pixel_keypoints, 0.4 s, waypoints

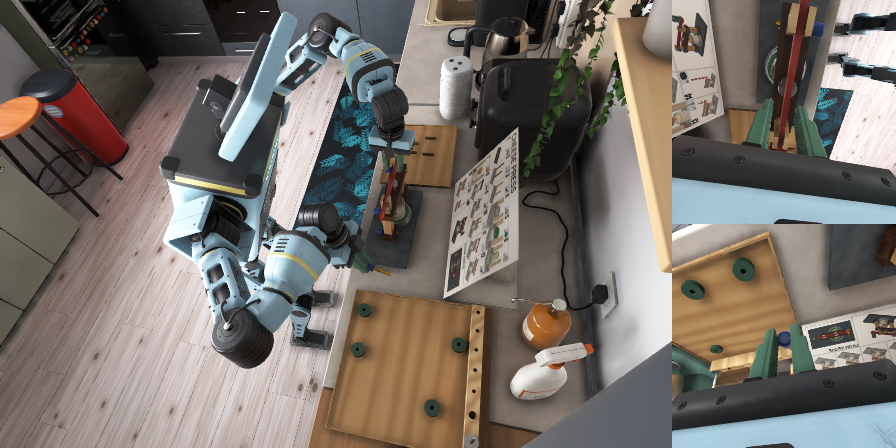R 75 106 1087, 55 58 60, 29 -81 51, 16. L 161 -163 1174, 15 58 80, -92 -21 33, 26. Base. Camera 2028, -17 -56 -81

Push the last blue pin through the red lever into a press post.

R503520500527564503528554496 L554363500548410499564413501 B500500500
